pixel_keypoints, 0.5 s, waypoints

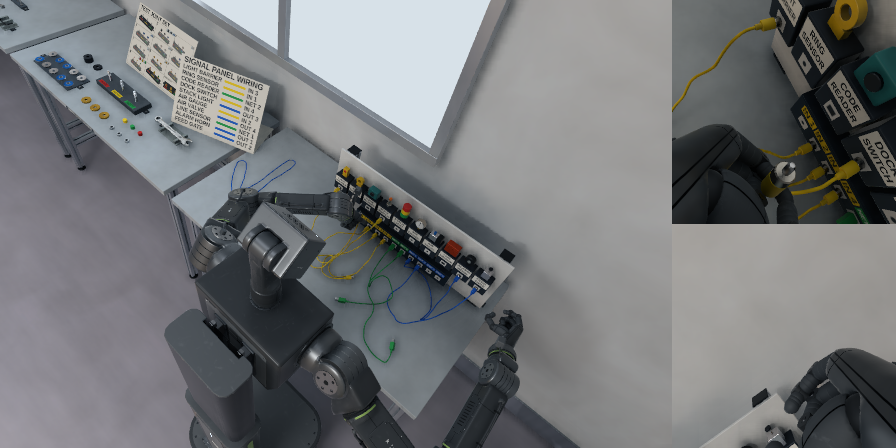R 427 231 1154, -25 -61 75, 97 -11 23, 14, tips 14 21 91, 14 59 92, 5 36 63, -8 34 55, -18 32 50. L 98 -3 1514, 76 43 49, 50 11 -86, 0, tips 14 -32 90, 16 -42 91, 6 -36 57, -8 -35 51, -18 -34 46. Base. Camera 1390, 13 -60 -79

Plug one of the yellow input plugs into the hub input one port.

R685684500652630499666627501t500500500i500500500m500500500r500500500l500500499 L483464476510492474507491475t500498499i500503499m500500500r500500500l501500499 B500500500
